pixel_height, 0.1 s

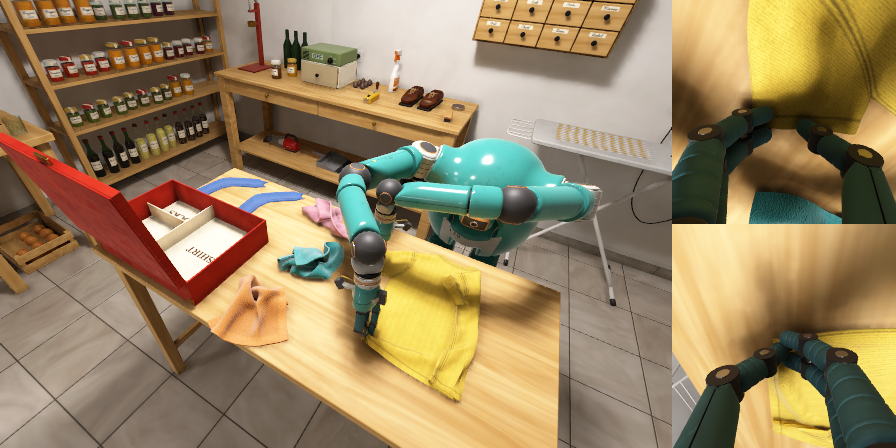R 106 683 435, 6 98 -21, 49 15 86, 0, tips 0 -4 144, 12 4 147, -12 5 146. L 168 696 714, 0 100 0, 1 0 -100, 22, tips 0 21 146, 12 -19 147, -12 -19 146. Base. Camera 714, 3 63 78, 100 -5 0

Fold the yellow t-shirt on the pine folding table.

R364329031500500500501t500524485i500477487m500481490 L377254015500500500490t500495500i500505500m500505500
